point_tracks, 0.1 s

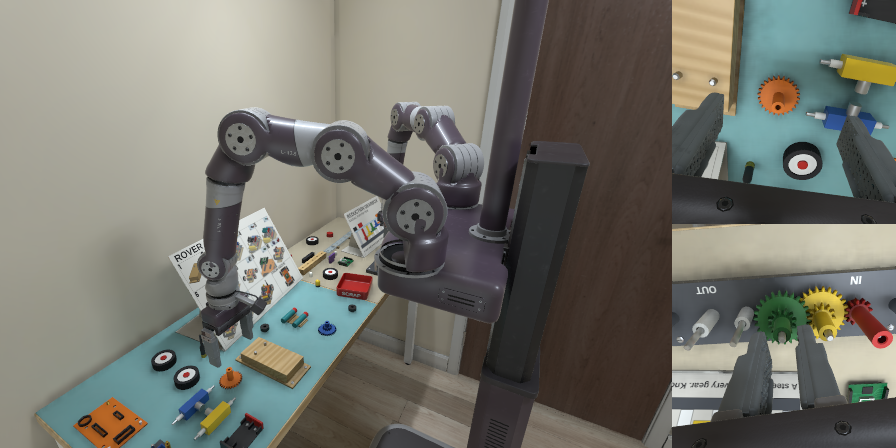R 212 63 1385, 1 92 38, -39 36 -85, 23. L -241 283 793, 1 92 38, -50 34 -80, 90. Base. Camera 684, -1 -92 -38
0: (388.8, 210.7, 1.339)
1: (388.6, 236.4, 1.403)
2: (385.9, 240.6, 1.367)
10: (223.8, 301.9, 0.747)
11: (212.2, 360.8, 0.749)
12: (247.7, 331.1, 0.837)
base: (0.000, 0.000, 0.000)

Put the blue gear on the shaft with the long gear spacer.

0: (382.2, 208.2, 1.317)
1: (382.4, 234.6, 1.380)
2: (379.4, 238.7, 1.344)
10: (221.8, 302.0, 0.747)
11: (210.1, 360.9, 0.749)
12: (245.8, 331.2, 0.837)
